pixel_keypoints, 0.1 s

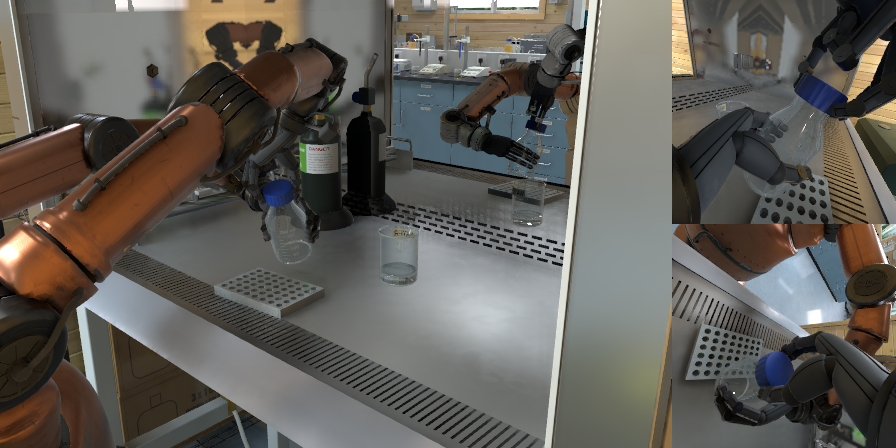R -97 -53 1094, 16 79 59, -97 25 -8, 44, tips 13 9 105, 20 65 106, 6 64 105, -8 36 47. L -82 15 1130, 4 72 -69, -99 14 9, 57, tips 13 -4 104, 17 -74 105, 4 -74 106, -11 -75 102. Camera 475, -1 -95 -31

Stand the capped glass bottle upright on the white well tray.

R425362504456451504427462505t501519498i499489498m500491498r500500500 L452441500433515499470507501t502465494i500517499m500512498r500505500
